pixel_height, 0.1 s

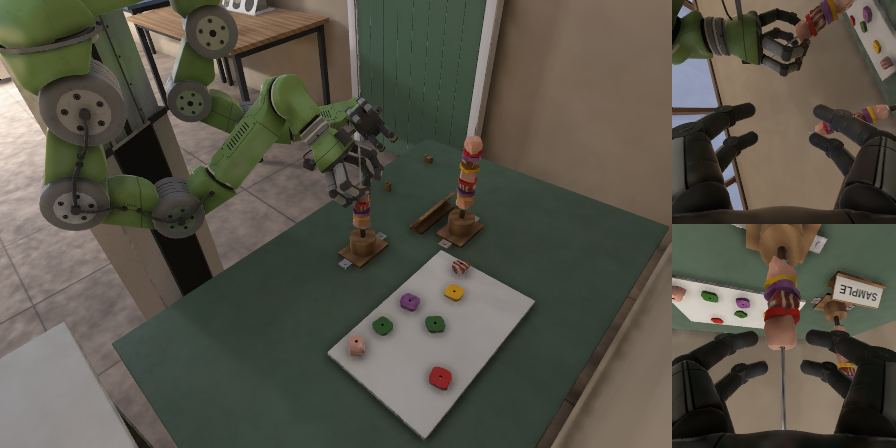R 33 494 680, 62 71 -33, 46 0 89, 47, tips 18 -33 132, 18 30 131, -18 26 130, -18 -26 130. L 59 456 877, 16 -28 -95, 60 79 -13, 60, tips 18 38 139, 18 -38 138, -18 -38 138, -18 38 139. Base. Camera 670, -5 65 76, 100 7 0

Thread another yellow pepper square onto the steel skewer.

R369191176500500500501t500501500i500503500m500506500r500495501 L375128214500500500499t500500500i500500500m500500500r500500500 B500500500
